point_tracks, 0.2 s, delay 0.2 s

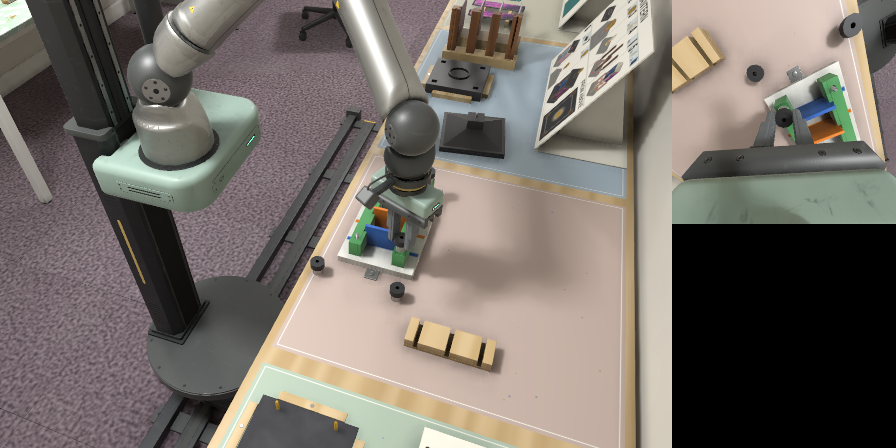R 112 22 935, 2 71 71, -73 -47 49, 23. Camera 754, -2 -71 -71
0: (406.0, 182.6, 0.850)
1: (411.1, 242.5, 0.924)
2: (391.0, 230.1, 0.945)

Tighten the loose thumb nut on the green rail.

0: (406.5, 182.4, 0.850)
1: (405.3, 248.2, 0.915)
2: (397.8, 224.5, 0.954)
